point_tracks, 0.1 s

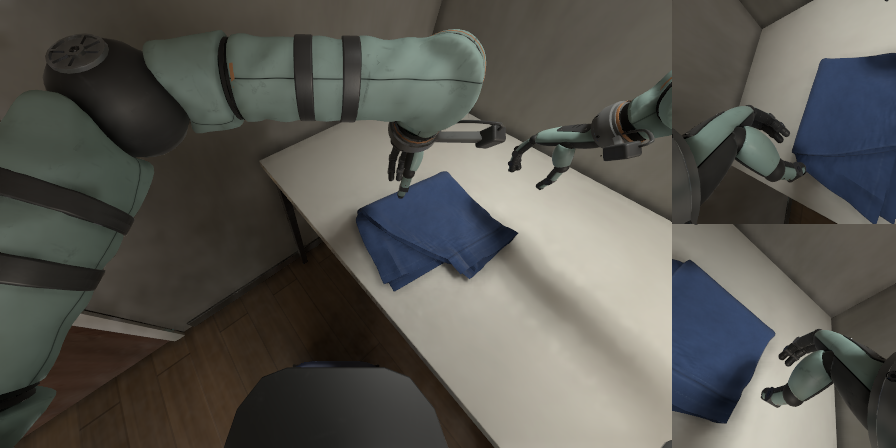R 371 -95 433, 5 64 77, -35 -71 61, 45, tips 12 11 104, 18 68 105, 3 68 105. L 116 -74 410, -1 74 68, -4 68 -74, 42, tips 13 -12 104, 18 -66 105, 3 -67 105. Base. Head 0 42. Camera 1231, 0 -54 -84
0: (575.5, 110.3, 0.340)
1: (542.4, 184.0, 0.413)
2: (513.0, 164.6, 0.452)
3: (0.012, 0.011, 0.104)
4: (0.018, 0.068, 0.105)
5: (0.003, 0.068, 0.105)
10: (414.2, 112.2, 0.329)
11: (401.1, 192.1, 0.387)
12: (395.4, 173.7, 0.433)
13: (0.013, -0.012, 0.104)
14: (0.018, -0.066, 0.105)
15: (0.003, -0.067, 0.105)
base: (0.000, 0.000, 0.000)
head: (-0.001, 0.732)

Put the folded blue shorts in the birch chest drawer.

0: (582.5, 127.0, 0.330)
1: (543.9, 198.0, 0.408)
2: (514.0, 176.0, 0.444)
3: (0.013, 0.010, 0.104)
10: (413.9, 112.2, 0.330)
11: (400.8, 191.9, 0.388)
12: (395.2, 173.6, 0.434)
14: (0.019, -0.067, 0.105)
15: (0.003, -0.066, 0.105)
